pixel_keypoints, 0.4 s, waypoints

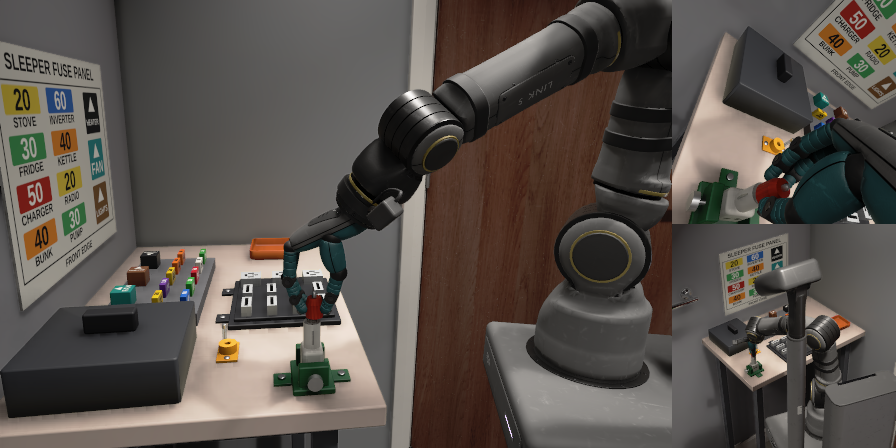R -24 88 523, -1 97 24, -93 -10 36, 12, tips 12 26 104, 21 50 105, 5 51 106. Base. Camera 1188, 2 -97 -24

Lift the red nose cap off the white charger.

R477454491485615503467614480t501510497i499495498m500494497 B500500500
